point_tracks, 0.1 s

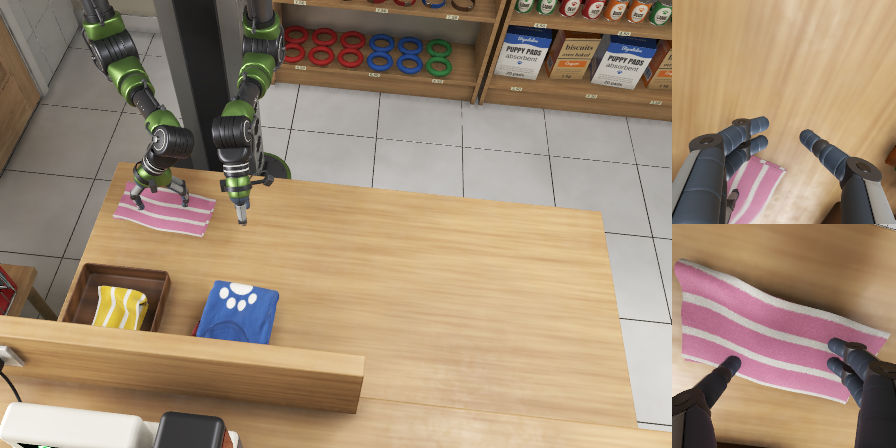R -454 -57 1607, -2 56 83, 98 -15 13, 95, tips 0 -57 146, 12 55 147, -12 55 147. L -236 -29 1554, -4 56 83, 14 82 -55, 33, tips 0 26 146, 12 -25 147, -12 -25 147. Base. Camera 1356, 4 -56 -83
0: (151.3, 172.7, 1.507)
1: (139.3, 204.5, 1.600)
2: (183.8, 198.0, 1.614)
3: (0.000, -0.057, 0.146)
4: (0.012, 0.055, 0.147)
5: (-0.012, 0.055, 0.147)
10: (237.2, 182.6, 1.454)
11: (242.4, 220.3, 1.539)
12: (241.1, 203.2, 1.568)
13: (0.000, 0.026, 0.146)
14: (0.012, -0.025, 0.147)
15: (-0.012, -0.025, 0.147)
base: (0.000, 0.000, 0.000)

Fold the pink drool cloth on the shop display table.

0: (152.1, 175.3, 1.516)
1: (140.1, 206.8, 1.608)
2: (184.6, 200.3, 1.623)
10: (237.1, 182.6, 1.454)
11: (242.3, 220.3, 1.539)
12: (241.1, 203.1, 1.568)
13: (0.000, 0.025, 0.146)
14: (0.012, -0.024, 0.147)
